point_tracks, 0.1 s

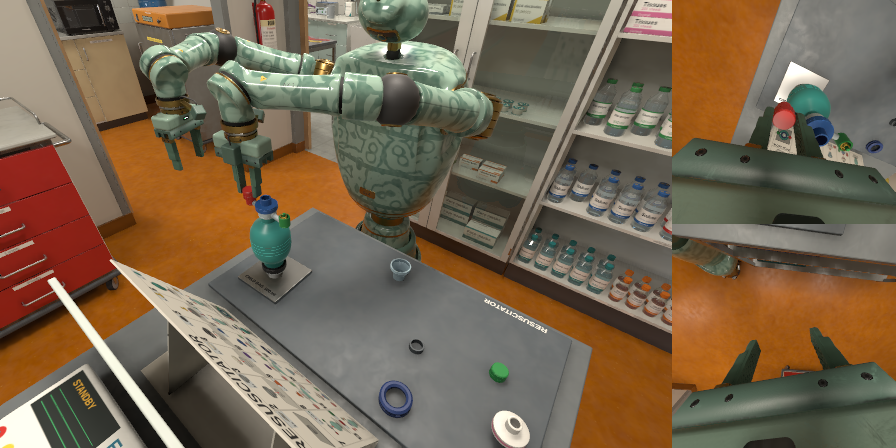R -370 -165 845, -2 80 60, -35 56 -75, 70. L -188 -76 729, -3 80 60, 90 28 -34, 29. Base. Camera 625, 2 -79 -61
0: (174.9, 109.6, 0.773)
1: (199.5, 150.2, 0.879)
2: (175.3, 165.1, 0.812)
10: (240.4, 134.9, 0.657)
11: (257.6, 190.6, 0.721)
12: (239.3, 185.0, 0.738)
base: (0.000, 0.000, 0.000)

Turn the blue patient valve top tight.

0: (174.9, 109.6, 0.773)
1: (199.5, 150.1, 0.879)
2: (175.2, 165.1, 0.812)
10: (240.4, 134.6, 0.657)
11: (257.3, 190.3, 0.721)
12: (239.6, 184.9, 0.737)
